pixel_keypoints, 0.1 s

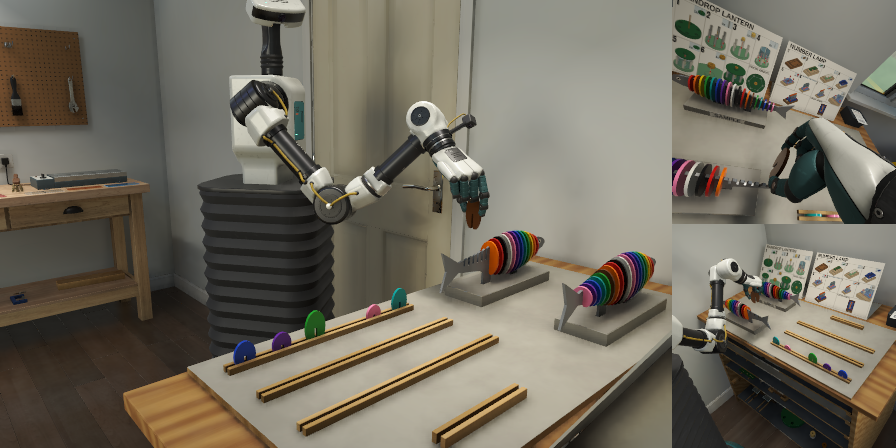R 295 -34 1126, 22 94 27, 38 17 -91, 27, tips 15 18 124, 15 75 125, 7 45 62, -10 42 56, -22 41 51. Base. Camera 439, -1 -98 -22

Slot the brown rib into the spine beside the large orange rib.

R640401531640477527651480542t500513498i501489498m500500500r500500500l501499500 B500500500
